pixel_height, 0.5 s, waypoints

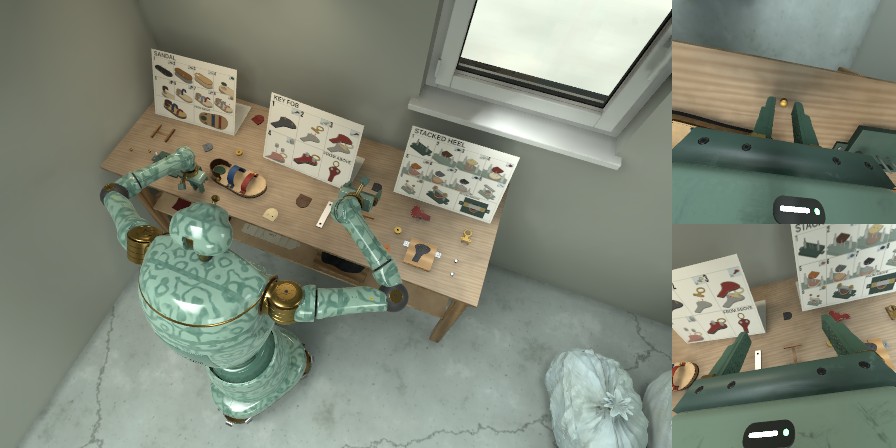R 86 1260 828, 31 58 76, 93 -1 -38, 99. L -598 1558 1030, -1 100 -2, -90 0 43, 24. Base. Camera 1589, -1 88 48, 100 1 0

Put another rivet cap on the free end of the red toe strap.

R363188328 L199191010500500500500 B500500500
